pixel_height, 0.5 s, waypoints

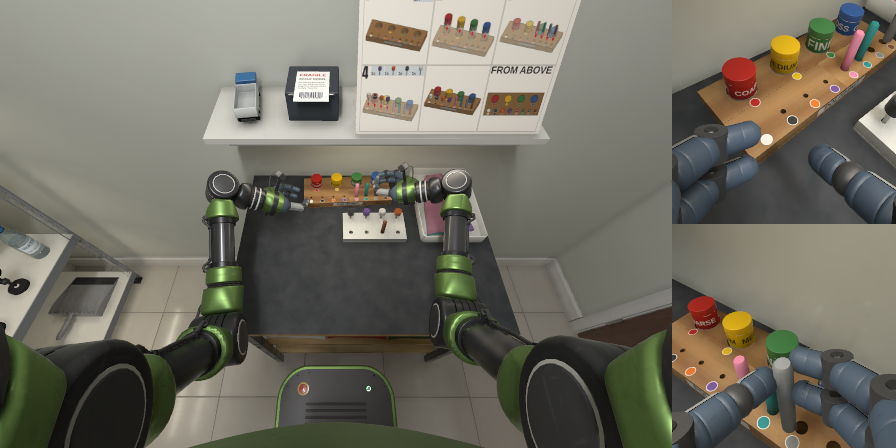R 134 662 584, -56 43 71, 77 -5 64, 7, tips 0 -12 145, 12 12 146, -12 11 147. L -109 671 524, 53 62 59, 74 0 -67, 29, tips 0 24 145, 12 -22 147, -12 -23 147. Base. Head 0 57. Camera 787, 0 84 54, 100 0 0

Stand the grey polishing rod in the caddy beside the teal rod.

R379181103501499500493t500508497i500494498m500493498 L299196116500500500501t500500500i500500500m500500500 B500500500
